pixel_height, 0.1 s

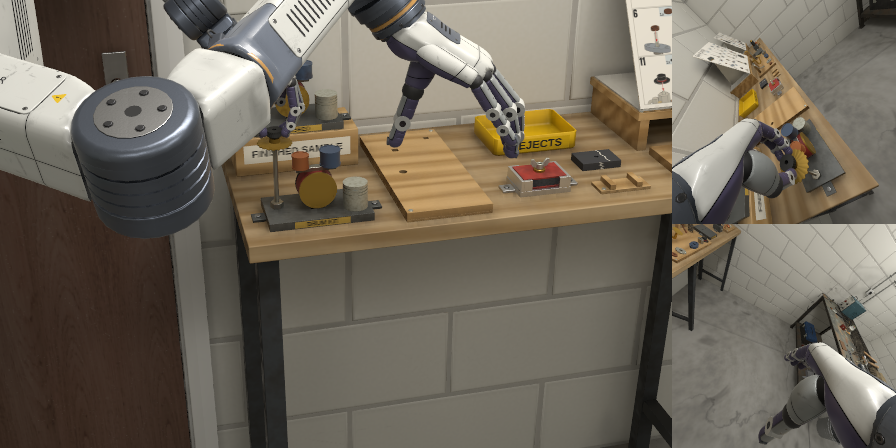R 114 415 994, 0 100 0, 100 0 -10, 96, tips 15 -12 123, 21 106 124, 4 106 125, -13 107 122, -28 104 102. L -108 605 1499, 0 100 1, -97 0 -23, 18, tips 16 -30 124, 24 -64 125, 6 -64 125, -10 -41 57, -22 -42 51. Base. Camera 757, -1 46 89, 100 2 0

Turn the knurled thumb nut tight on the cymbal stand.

R452137342500500500500t500500500 L272127152499546501486t499493498i499503499m500503499r499500499l500500500 B500500500
